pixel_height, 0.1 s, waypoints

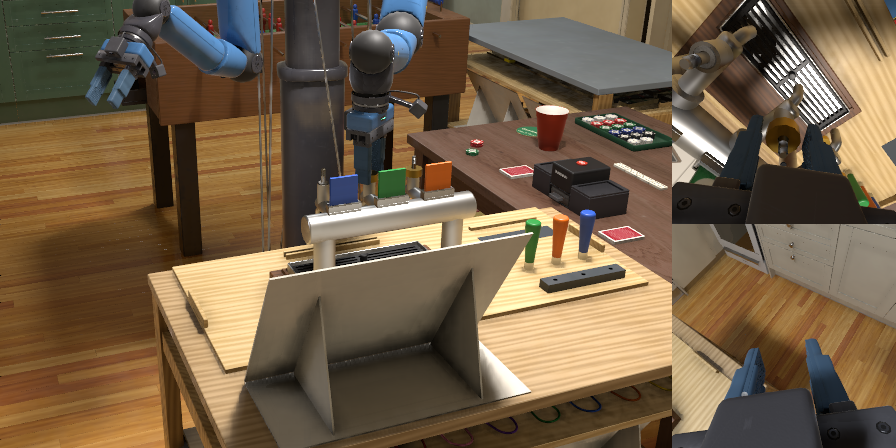R -443 496 1684, -33 64 -69, -90 0 43, 42. L 65 591 1541, 0 100 0, 48 0 88, 40. Base. Camera 838, 0 41 91, 100 -1 0

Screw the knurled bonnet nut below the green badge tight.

R103097342 L368171248500447500500 B500500500
